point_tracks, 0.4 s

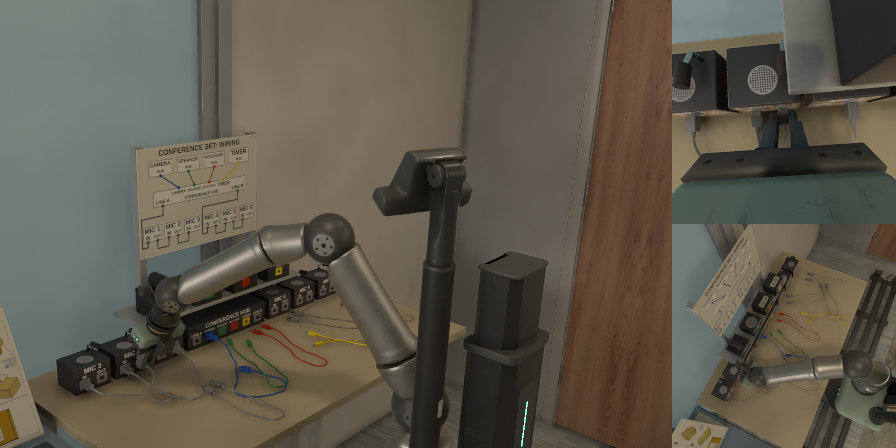R -430 308 1628, -41 72 56, 65 -19 73, 14. Base. Camera 806, 4 -96 -28
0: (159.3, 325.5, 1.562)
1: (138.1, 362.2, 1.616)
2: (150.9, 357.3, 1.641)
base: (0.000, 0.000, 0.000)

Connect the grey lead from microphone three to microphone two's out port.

0: (157.8, 324.9, 1.569)
1: (138.5, 359.5, 1.629)
2: (145.9, 356.6, 1.643)
